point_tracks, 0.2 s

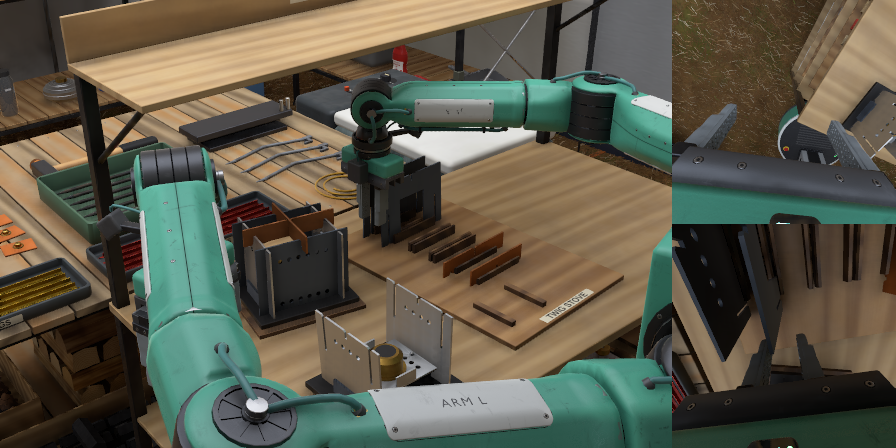R 65 -17 1591, 2 89 46, 67 33 -66, 30. L -159 142 1008, 3 88 47, 58 -40 71, 110. Base. Camera 820, -2 -88 -47
0: (371.1, 151.2, 1.535)
1: (361.6, 208.9, 1.607)
2: (381.2, 217.9, 1.574)
10: (182.9, 256.6, 0.952)
11: (232.6, 321.1, 1.054)
12: (152.4, 378.3, 0.962)
base: (0.000, 0.000, 0.000)

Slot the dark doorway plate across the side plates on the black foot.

0: (378.1, 149.4, 1.543)
1: (368.3, 206.8, 1.616)
2: (387.9, 215.8, 1.583)
10: (182.9, 256.6, 0.952)
11: (232.7, 321.1, 1.054)
12: (152.4, 378.3, 0.962)
